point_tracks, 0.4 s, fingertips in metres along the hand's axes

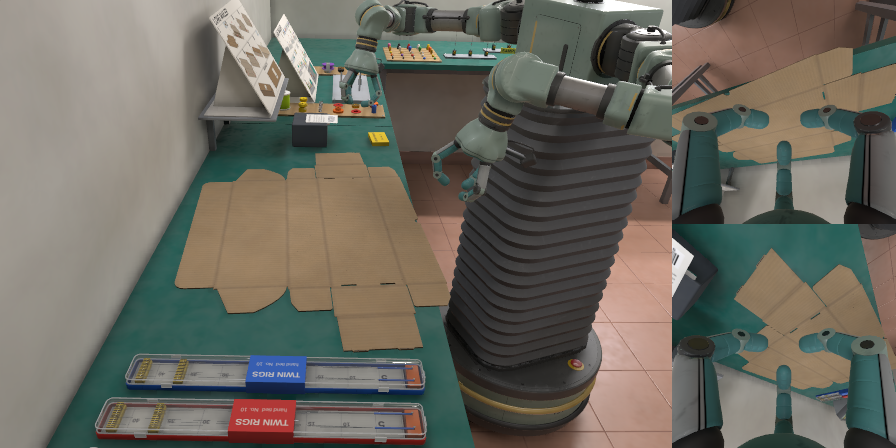R 50 -338 1501, -21 94 26, 36 32 -87, 38, tips 0 -28 134, 23 13 132, -23 13 132. L 236 -66 1036, -31 77 57, 17 63 -76, 38, tips 0 28 133, 23 -13 133, -23 -13 133. Base. Camera 1436, 2 -86 -50
0: (361.9, 60.6, 1.470)
1: (348.7, 102.6, 1.526)
2: (356.7, 105.2, 1.476)
3 thumb: (0.000, -0.028, 0.134)
4 index: (0.023, 0.013, 0.132)
5 middle: (-0.023, 0.013, 0.132)
10: (483.9, 136.6, 0.968)
11: (460.6, 198.0, 1.014)
12: (450.4, 180.8, 1.058)
13 thumb: (0.000, 0.028, 0.133)
14 index: (0.023, -0.013, 0.133)
15 middle: (-0.023, -0.013, 0.133)
base: (0.000, 0.000, 0.000)

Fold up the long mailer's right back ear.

0: (361.7, 60.7, 1.470)
1: (348.6, 102.7, 1.526)
2: (356.4, 105.2, 1.477)
3 thumb: (0.000, -0.026, 0.133)
10: (487.6, 139.8, 0.965)
11: (464.9, 201.6, 1.009)
12: (451.8, 184.4, 1.051)
13 thumb: (0.000, 0.027, 0.132)
14 index: (0.023, -0.013, 0.132)
15 middle: (-0.023, -0.013, 0.132)
